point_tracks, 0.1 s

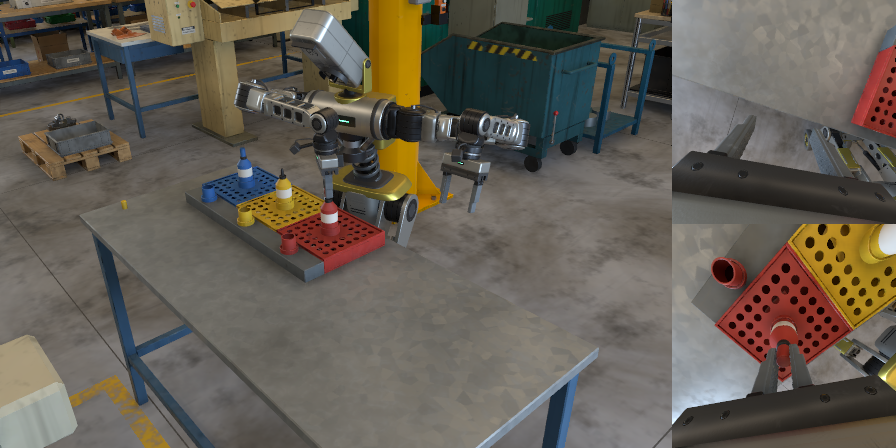R -22 -91 1718, 4 88 47, -17 -46 87, 17. L 310 -53 1558, -14 94 30, -71 -31 63, 75. Base. Camera 904, -4 -88 -47
0: (325.1, 150.9, 1.662)
1: (328.3, 193.5, 1.702)
2: (326.3, 188.2, 1.734)
10: (466.2, 156.4, 1.522)
11: (441.1, 197.0, 1.588)
12: (472.4, 207.6, 1.528)
base: (0.000, 0.000, 0.000)

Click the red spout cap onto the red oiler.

0: (325.1, 152.7, 1.664)
1: (328.2, 194.7, 1.707)
2: (326.5, 190.3, 1.733)
